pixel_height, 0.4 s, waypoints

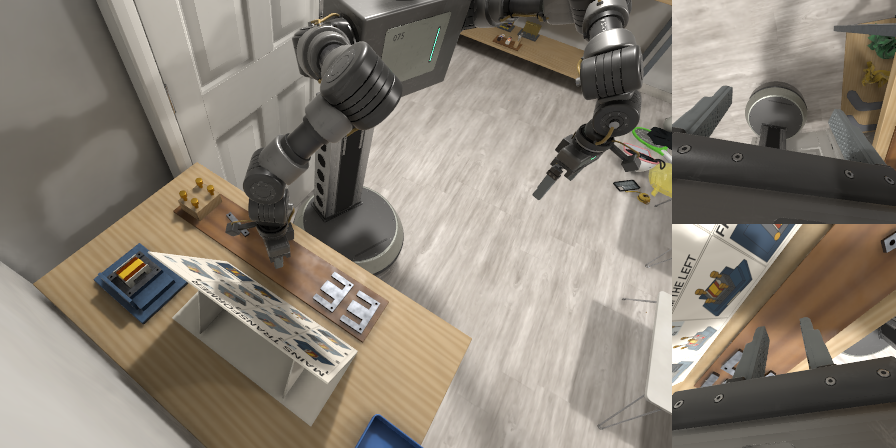R -96 802 455, -1 100 0, -37 0 93, 37. L 559 622 572, 0 100 0, -84 0 -55, 110. Base. Camera 901, 5 82 57, 100 -7 0

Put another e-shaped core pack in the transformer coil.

R313269098500574500500 L554183279 B500500500
